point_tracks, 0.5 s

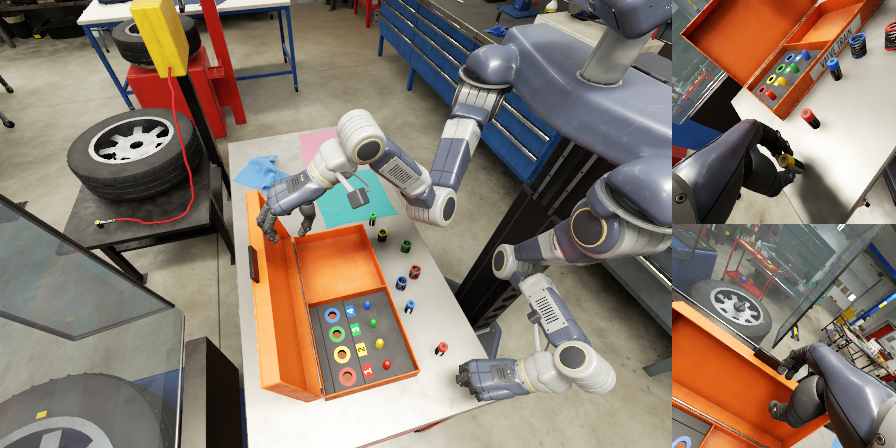R -95 17 606, -15 66 74, -96 9 -28, 40, tips 15 19 125, 24 74 125, 6 74 125, -10 40 66, -21 39 60. L 314 358 698, 1 63 77, 100 6 -6, 11, tips 15 -33 124, 24 -61 125, 6 -58 125, -10 -43 56, -22 -42 51. Base. Camera 817, -1 -63 -77
0: (289.6, 186.6, 0.518)
1: (301.8, 230.2, 0.615)
2: (271.9, 233.2, 0.598)
3: (0.015, 0.019, 0.125)
4: (0.024, 0.074, 0.125)
5: (0.006, 0.074, 0.125)
6: (-0.010, 0.040, 0.066)
7: (-0.021, 0.039, 0.060)
10: (492.6, 364.6, 0.605)
11: (479.1, 379.6, 0.697)
12: (465.2, 378.4, 0.699)
13: (0.015, -0.033, 0.124)
14: (0.024, -0.061, 0.125)
15: (0.006, -0.058, 0.125)
16: (-0.010, -0.043, 0.056)
17: (-0.022, -0.042, 0.051)
base: (0.000, 0.000, 0.000)

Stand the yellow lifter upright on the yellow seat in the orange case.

0: (320.1, 170.9, 0.592)
1: (327.3, 211.7, 0.689)
2: (301.4, 214.2, 0.673)
3: (0.015, 0.020, 0.124)
7: (-0.021, 0.039, 0.059)
10: (492.0, 350.3, 0.558)
11: (475.0, 368.3, 0.650)
12: (465.4, 367.6, 0.651)
13: (0.018, -0.057, 0.114)
14: (0.021, -0.046, 0.120)
15: (0.005, -0.047, 0.119)
17: (-0.021, -0.041, 0.051)
